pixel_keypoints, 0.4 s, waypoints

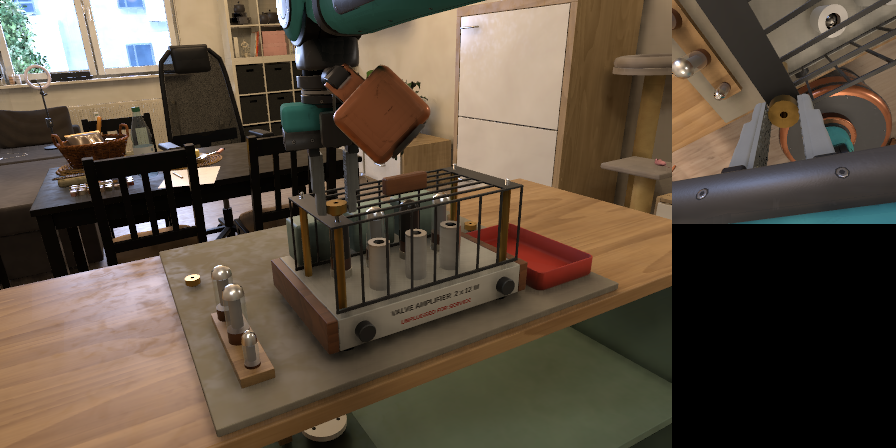R 0 -26 582, 6 94 35, 99 -11 13, 26. Camera 399, -6 -94 -35

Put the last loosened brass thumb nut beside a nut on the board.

R473285509468437514494435502
